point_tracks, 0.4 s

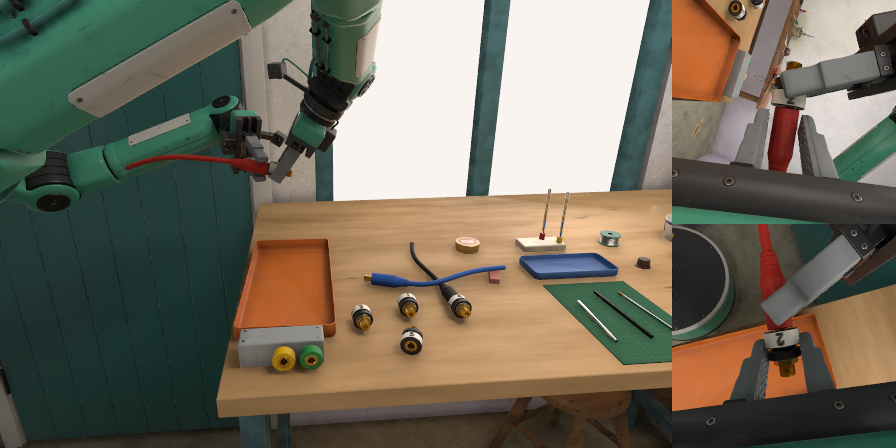R -97 -94 818, -54 68 49, 7 -55 83, 28. L -134 -101 822, 42 56 -71, 18 -82 -54, 28. Camera 1208, -1 -93 -36
0: (315.2, 114.3, 0.759)
1: (277.0, 175.4, 0.798)
2: (281.7, 162.9, 0.838)
10: (239.8, 136.0, 0.908)
11: (260.1, 153.3, 0.809)
12: (257.5, 177.3, 0.835)

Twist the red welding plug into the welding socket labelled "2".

0: (315.8, 114.4, 0.759)
1: (278.8, 171.6, 0.809)
2: (280.7, 166.4, 0.826)
10: (239.8, 135.9, 0.907)
11: (259.8, 160.3, 0.817)
12: (258.7, 170.4, 0.827)
